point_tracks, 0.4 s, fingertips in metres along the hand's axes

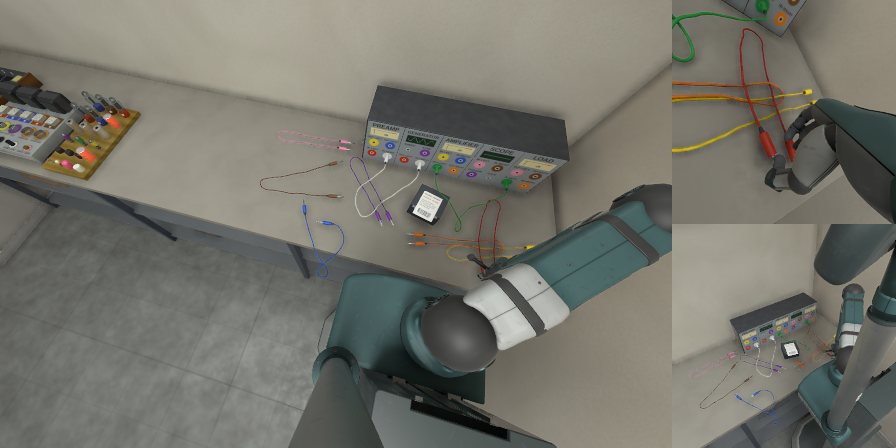R 548 172 916, 0 41 91, 87 -44 20, 15, tips 17 26 106, 17 68 108, 7 44 74. Base. Camera 1778, 0 -41 -91
0: (506.6, 261.3, 0.807)
1: (482.4, 272.8, 0.912)
2: (489.6, 268.2, 0.919)
3 thumb: (0.017, 0.026, 0.106)
4 index: (0.017, 0.068, 0.108)
5 middle: (0.007, 0.044, 0.074)
base: (0.000, 0.000, 0.000)

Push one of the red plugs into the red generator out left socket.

0: (499.7, 258.5, 0.833)
1: (478.2, 271.2, 0.937)
2: (484.8, 266.1, 0.945)
5 middle: (0.007, 0.044, 0.075)
